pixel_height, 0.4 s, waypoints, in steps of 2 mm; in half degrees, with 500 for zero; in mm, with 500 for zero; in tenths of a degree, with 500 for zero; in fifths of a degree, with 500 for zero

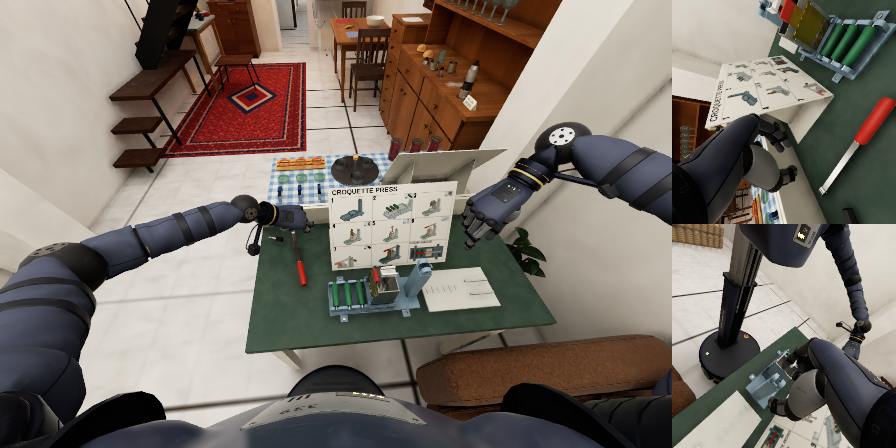R 321 414 282, 2 99 -12, -91 -4 -42, 31, tips 15 15 124, 15 79 126, 6 43 74, -10 40 66, -21 39 59. L -127 600 456, -1 90 44, -100 0 -2, 27, tips 15 -25 124, 24 -68 125, 7 -68 125, -10 -40 66, -22 -39 59. Base. Head -1 52. Camera 1526, 0 78 62, 100 0 0

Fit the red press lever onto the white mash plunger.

R479239556500500500501t500500500m500500499r500500500l499500500 L294240411501471501501t500500500i500500500m500500500r500500501l500500500 B500500500
